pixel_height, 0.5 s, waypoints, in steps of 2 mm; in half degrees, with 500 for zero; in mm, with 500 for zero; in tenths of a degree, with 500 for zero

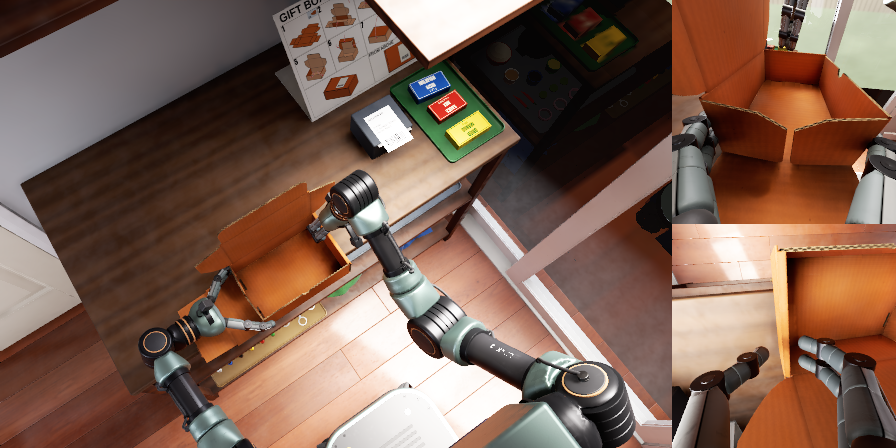R -10 1130 405, -21 98 6, -82 -15 -55, 32, tips 0 -25 145, 12 24 146, -12 24 146. L -192 1191 268, 76 29 58, 61 -2 -79, 126, tips 0 91 135, 12 -79 143, -12 -79 144. Base. Camera 2089, 1 94 34, 100 -1 0

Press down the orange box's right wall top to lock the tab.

R334224479500501500501t500500500i500500500m500499500 L249291449500500500500t500504497i500496497m500495497 B500500500
